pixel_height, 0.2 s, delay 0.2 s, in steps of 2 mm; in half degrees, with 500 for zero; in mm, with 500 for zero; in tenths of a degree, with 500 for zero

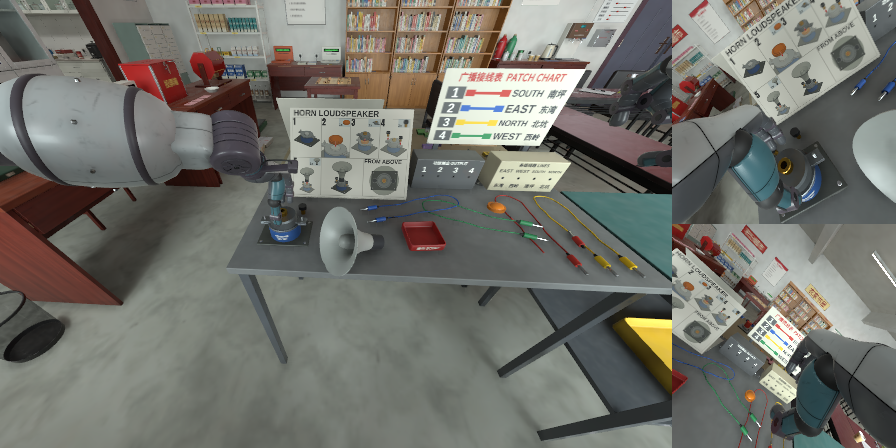R 461 130 348, 19 91 38, 1 -39 92, 40, tips 22 17 145, 22 99 147, 9 54 93. L -148 377 494, -1 100 -1, -7 -1 -100, 81, tips 21 -7 153, 30 -109 154, 5 -109 154. Base. Camera 1274, 0 66 75, 100 0 0

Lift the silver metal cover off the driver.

R632137572500500500501t499500500i499500499m500500501 L283214436500500500497t500498500i500501500m500501500 B500500500
